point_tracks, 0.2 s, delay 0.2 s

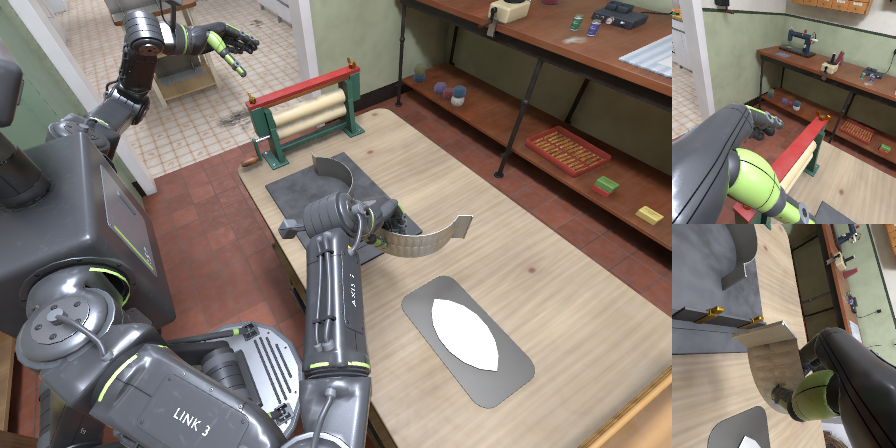R 91 33 659, 45 61 66, 20 -79 58, 0, tips 15 42 124, 17 55 125, 5 52 125, -13 50 121, -27 52 109. L -214 -406 823, 79 39 47, -12 85 -51, 96, tips 15 12 123, 21 -106 124, 4 -106 125, -13 -107 122, -28 -104 102. Base. Camera 691, -9 -65 -76
0: (356.9, 199.6, 0.580)
1: (381.2, 243.9, 0.653)
2: (382.5, 235.6, 0.664)
3: (0.015, 0.042, 0.124)
4: (0.017, 0.055, 0.125)
5: (0.005, 0.052, 0.125)
6: (-0.013, 0.050, 0.121)
7: (-0.027, 0.052, 0.109)
10: (198.6, 23.4, 0.767)
11: (240.8, 71.0, 0.794)
12: (252.8, 42.3, 0.853)
13: (0.015, 0.012, 0.123)
14: (0.021, -0.106, 0.124)
15: (0.004, -0.106, 0.125)
16: (-0.013, -0.107, 0.122)
17: (-0.028, -0.104, 0.102)
base: (0.000, 0.000, 0.000)

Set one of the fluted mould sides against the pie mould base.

0: (373.4, 205.9, 0.569)
1: (393.9, 255.9, 0.634)
2: (398.2, 247.8, 0.644)
3: (0.013, 0.069, 0.110)
4: (0.019, 0.038, 0.117)
5: (0.005, 0.046, 0.123)
6: (-0.012, 0.046, 0.119)
7: (-0.028, 0.052, 0.109)
10: (198.5, 23.5, 0.767)
11: (240.7, 71.0, 0.794)
12: (252.7, 42.3, 0.853)
